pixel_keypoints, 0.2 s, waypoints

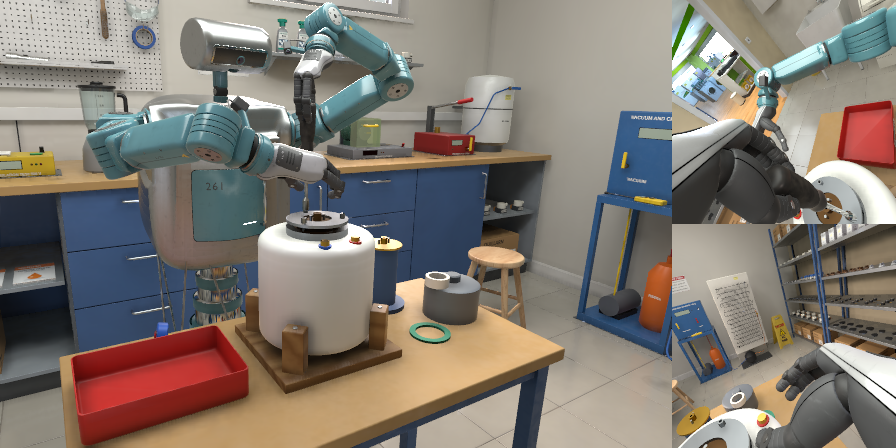R -37 -66 847, 18 36 92, 97 8 -23, 46, tips 15 17 124, 22 78 125, 4 77 125. L -63 -227 995, -3 97 25, 16 -24 96, 22, tips 8 -29 124, 21 -65 124, 4 -68 125. Base. Camera 1243, 3 -97 -26

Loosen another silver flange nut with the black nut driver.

R461394500462441499494445501t500500500 L470250501471340494468341508t512461480i499525489m500518492 B500500500
